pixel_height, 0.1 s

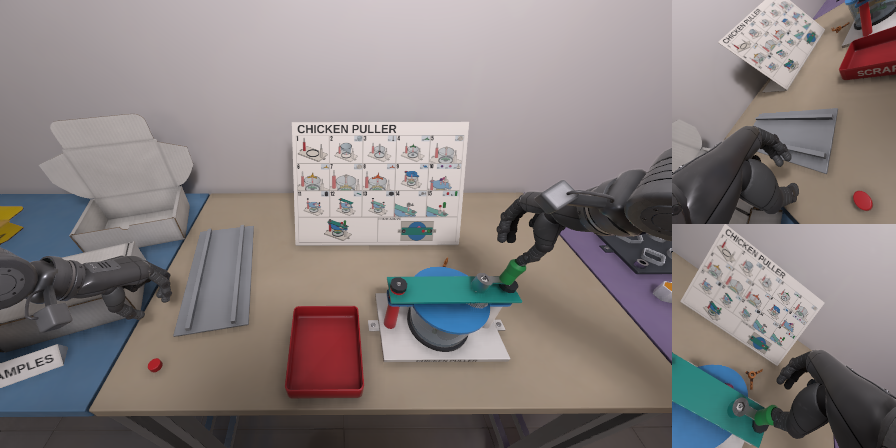R 294 336 327, -6 100 5, 0 -5 100, 32, tips 11 24 124, 24 71 125, 7 72 126, -10 40 66, -21 39 59. L -354 471 309, 3 100 4, -57 5 -82, 31, tips 15 -24 124, 23 -70 125, 6 -70 125, -10 -40 66, -22 -39 60. Base. Camera 546, 0 66 75, 100 0 0

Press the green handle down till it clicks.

R513247208500500500508t510492502i500499500m500500500r500500500l500500500 L147305082500502500499t500500500i500500500m500500500r500500500l500500500 B500500500
